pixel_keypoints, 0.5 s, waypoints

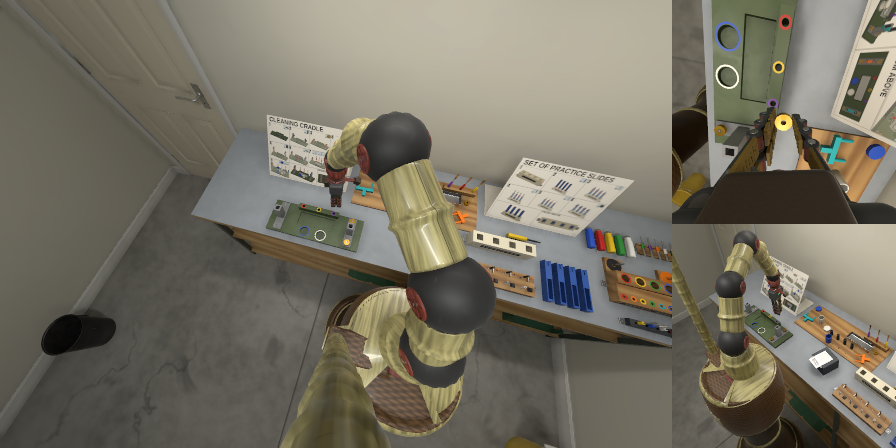R 2 -105 1001, 0 39 92, 5 -92 39, 25. Base. Camera 1015, 0 -39 -92

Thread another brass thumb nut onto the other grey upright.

R468451475473475482468469473 B500500500
